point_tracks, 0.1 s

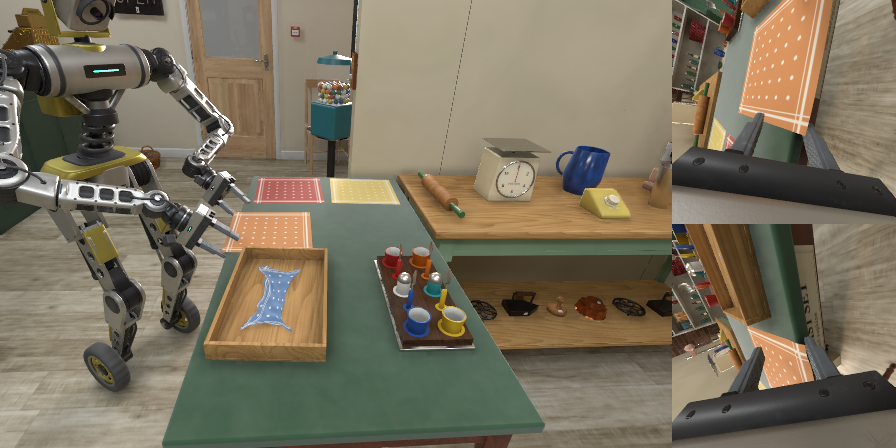R -292 57 991, 79 52 33, -61 72 33, 57. L -313 -53 1204, 75 66 -2, -61 72 33, 54. Base. Camera 543, 4 -89 -46
0: (186.6, 221.1, 0.951)
1: (234.8, 234.1, 0.979)
2: (220.3, 253.8, 1.004)
10: (212.7, 183.1, 1.207)
11: (234.0, 215.1, 1.217)
12: (245.9, 198.6, 1.192)
base: (0.000, 0.000, 0.000)

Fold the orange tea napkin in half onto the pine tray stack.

0: (185.8, 219.1, 0.948)
1: (233.6, 233.1, 0.977)
2: (220.3, 251.1, 1.000)
10: (212.1, 181.2, 1.202)
11: (234.4, 212.3, 1.212)
12: (245.1, 197.2, 1.189)
